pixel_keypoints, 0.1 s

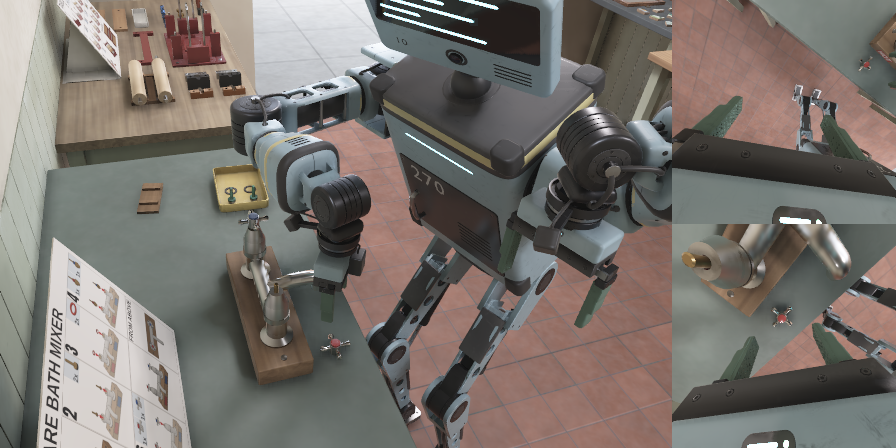R -3 129 1002, -5 78 62, 28 -59 76, 76. L 268 83 741, -5 79 62, -62 -51 60, 110. Base. Camera 850, 5 -79 -62

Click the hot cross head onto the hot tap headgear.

R504560520501665517499605518 L733484500 B500500500
